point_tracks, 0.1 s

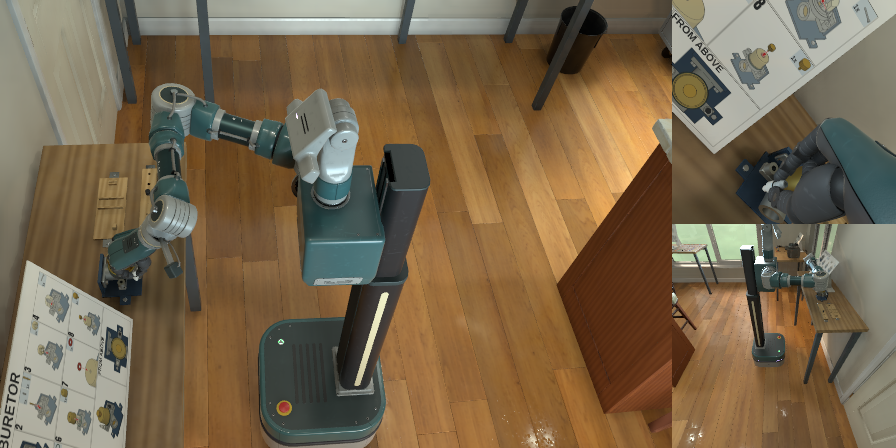R -436 106 1397, -13 45 88, -95 19 -24, 0, tips 15 36 124, 16 56 125, 6 44 65, -10 42 58, -22 41 52. Base. Camera 2193, 9 -58 -81
0: (124.1, 248.9, 1.291)
1: (137.6, 271.1, 1.400)
2: (128.1, 273.0, 1.395)
3: (0.015, 0.036, 0.124)
4: (0.016, 0.056, 0.125)
5: (0.006, 0.044, 0.065)
6: (-0.010, 0.042, 0.058)
7: (-0.022, 0.041, 0.052)
base: (0.000, 0.000, 0.000)

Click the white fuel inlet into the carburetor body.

0: (112.2, 247.9, 1.289)
1: (126.4, 270.5, 1.397)
2: (116.7, 272.4, 1.392)
3: (0.017, 0.045, 0.121)
4: (0.018, 0.047, 0.122)
5: (0.006, 0.045, 0.064)
6: (-0.010, 0.043, 0.058)
7: (-0.022, 0.042, 0.052)
